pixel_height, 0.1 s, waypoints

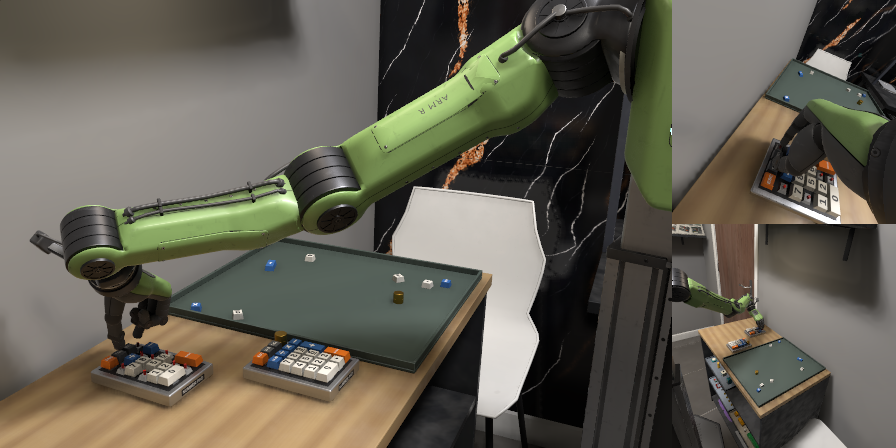R -288 447 866, -22 97 13, 45 -1 89, 10, tips 15 29 124, 15 65 126, 6 43 73, -10 41 66. Base. Camera 500, 0 31 95, 100 -1 0

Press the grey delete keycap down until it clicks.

R129335052500500500501t500500500i500500500m500500500r500500499 B500500500
